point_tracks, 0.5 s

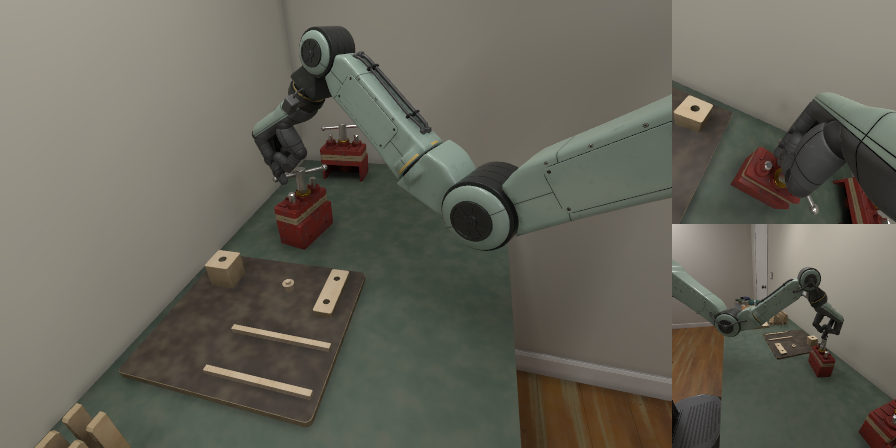R -105 -96 764, 10 84 53, -85 -21 49, 0, tips 27 53 96, 23 56 148, 8 52 90, -13 48 80. Base. Camera 1302, -9 -84 -54
0: (271.8, 117.1, 0.700)
1: (286.9, 176.4, 0.759)
2: (279.2, 174.9, 0.769)
3: (0.027, 0.053, 0.096)
4: (0.023, 0.056, 0.148)
5: (0.008, 0.052, 0.090)
6: (-0.013, 0.048, 0.080)
base: (0.000, 0.000, 0.000)

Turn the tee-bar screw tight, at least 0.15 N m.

0: (291.4, 106.7, 0.752)
1: (303.7, 162.9, 0.812)
2: (296.2, 161.6, 0.821)
3: (0.028, 0.053, 0.097)
4: (0.023, 0.058, 0.149)
